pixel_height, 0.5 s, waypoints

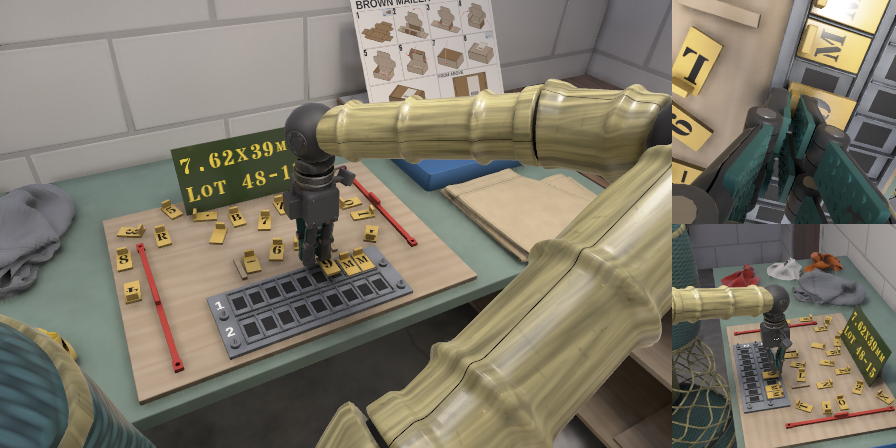R -25 566 654, 0 100 0, 44 0 -90, 5. Base. Camera 632, 1 61 79, 100 -2 0

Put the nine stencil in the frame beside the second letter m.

R320252057500500500495 B500500500
